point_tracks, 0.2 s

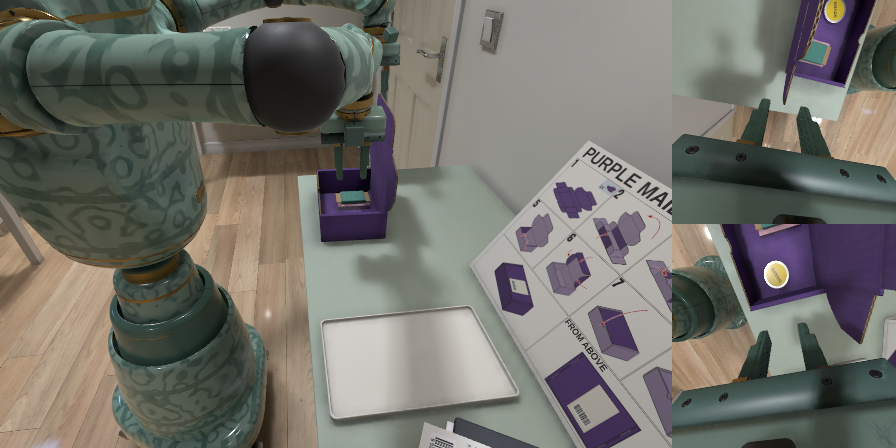R 29 -100 701, 1 76 65, 100 -5 4, 34. L 95 -312 905, 2 92 38, -100 5 -7, 34. Base. Camera 505, -1 -82 -58
0: (351.3, 110.8, 0.622)
1: (336.2, 171.5, 0.699)
2: (364.4, 170.2, 0.702)
10: (374.2, 43.2, 0.859)
11: (362.4, 97.4, 0.903)
12: (384.1, 96.8, 0.907)
base: (0.000, 0.000, 0.000)

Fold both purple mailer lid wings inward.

0: (367.4, 99.0, 0.586)
1: (348.8, 162.8, 0.667)
2: (378.3, 161.6, 0.669)
